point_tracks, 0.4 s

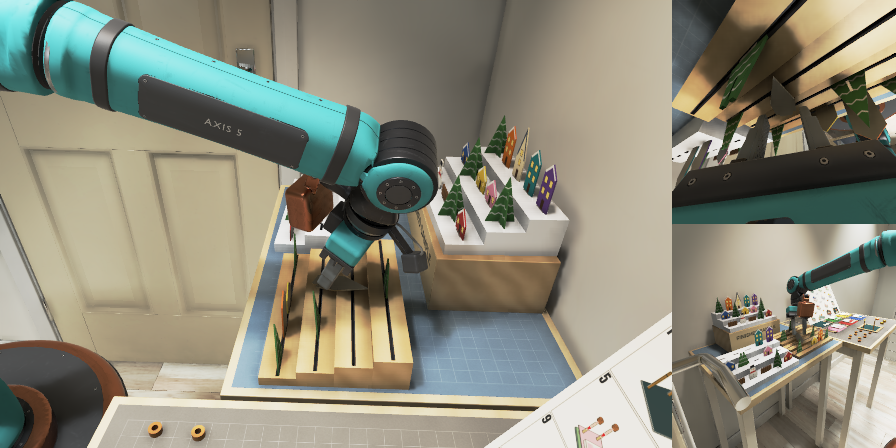R -2 69 667, -33 60 73, -49 55 -68, 42. Camera 475, 2 -85 -53
0: (364.3, 220.7, 0.580)
1: (343.6, 255.9, 0.688)
2: (323.4, 281.6, 0.646)

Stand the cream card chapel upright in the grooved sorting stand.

0: (362.9, 227.3, 0.581)
1: (343.8, 259.8, 0.692)
2: (323.3, 286.2, 0.651)
